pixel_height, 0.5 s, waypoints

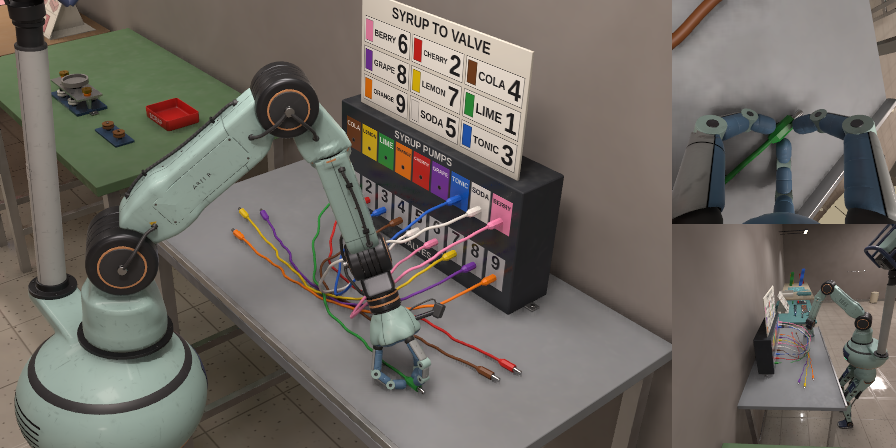R 139 1093 1218, 33 84 -43, -45 -26 -86, 22, tips 0 -19 132, 17 10 132, -17 9 133. Base. Camera 1101, 0 52 85, 100 0 0

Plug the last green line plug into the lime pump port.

R412385004500500500493t500502499i497498499m505497498 B500500500
